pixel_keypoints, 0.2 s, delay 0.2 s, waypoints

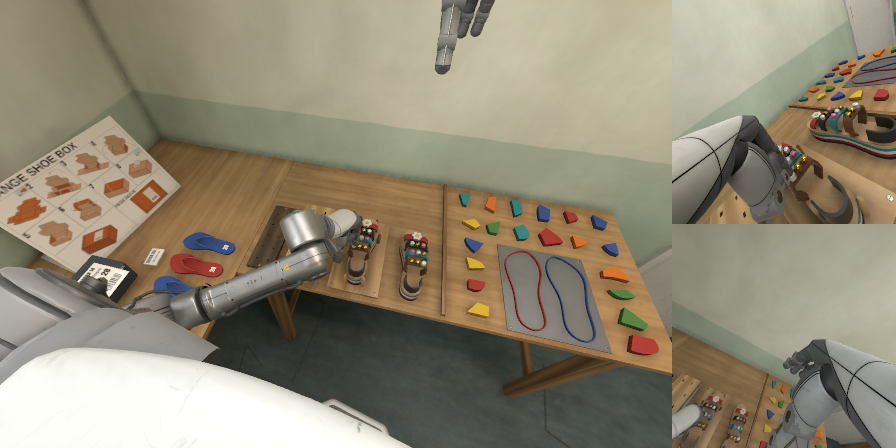R 139 -228 358, 0 62 78, 41 -72 57, 104, tips 9 -10 133, 25 112 135, 7 113 135, -11 113 131. L 48 49 792, 20 53 82, -61 73 -32, 0, tips 23 -48 87, 18 -52 135, 7 -47 80, -11 -44 71. Base. Head 24 52. Camera 763, 0 -62 -78

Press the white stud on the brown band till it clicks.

R648087513599255510617203509 L510488500514528500518520500t500499501i500501500m500500499r500500500 B500500500
